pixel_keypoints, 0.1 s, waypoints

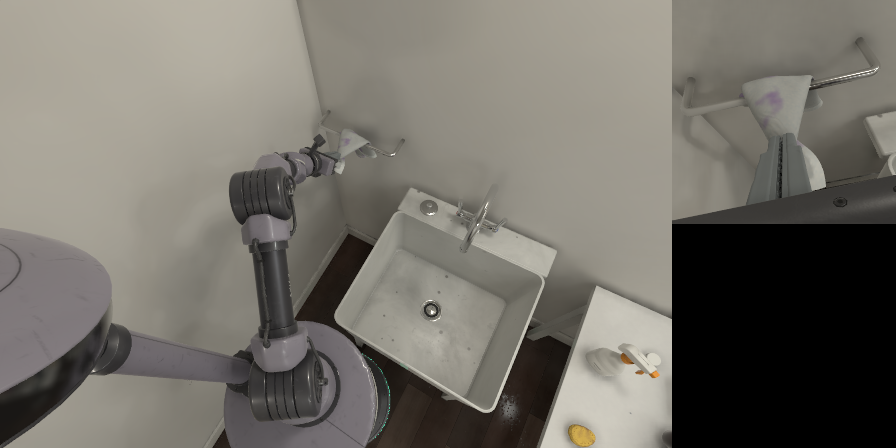R -1 -222 1166, 46 -29 84, 85 42 -32, 2. Camera 2093, -12 -43 -89

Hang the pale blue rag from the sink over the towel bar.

R487412553501400547508404545
